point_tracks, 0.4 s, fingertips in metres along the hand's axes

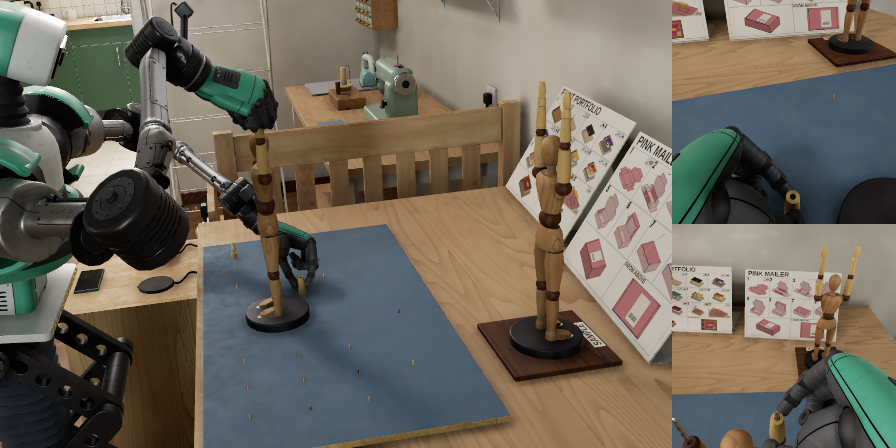R -130 -166 1245, 17 55 82, 98 -1 -20, 12, tips 15 28 124, 15 66 125, 6 44 74, -10 41 65, -21 39 59. L -68 113 1507, 15 96 -24, -98 13 -13, 2, tips 15 -33 124, 16 -57 125, 6 -44 71, -10 -40 63, -20 -39 56. Base. Camera 679, -7 -93 -36
0: (235.6, 69.0, 1.147)
1: (246.5, 122.0, 1.248)
2: (265.4, 121.2, 1.241)
3 thumb: (0.015, 0.028, 0.124)
4 index: (0.015, 0.066, 0.125)
5 middle: (0.006, 0.044, 0.074)
6 ring: (-0.010, 0.041, 0.065)
7 little: (-0.021, 0.039, 0.059)
10: (292.4, 222.0, 1.536)
11: (295.3, 280.7, 1.506)
12: (306.4, 279.2, 1.509)
13 thumb: (0.015, -0.033, 0.124)
14 index: (0.016, -0.057, 0.125)
15 middle: (0.006, -0.044, 0.071)
16 ring: (-0.010, -0.040, 0.063)
17 little: (-0.020, -0.039, 0.056)
base: (0.000, 0.000, 0.000)

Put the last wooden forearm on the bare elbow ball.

0: (234.9, 68.9, 1.144)
1: (245.9, 122.0, 1.245)
2: (265.0, 121.3, 1.239)
5 middle: (0.006, 0.044, 0.075)
6 ring: (-0.010, 0.041, 0.066)
10: (292.4, 220.8, 1.535)
11: (295.8, 279.4, 1.505)
12: (305.8, 278.1, 1.508)
13 thumb: (0.016, -0.039, 0.123)
14 index: (0.017, -0.053, 0.124)
15 middle: (0.006, -0.044, 0.067)
16 ring: (-0.010, -0.040, 0.058)
17 little: (-0.021, -0.040, 0.053)
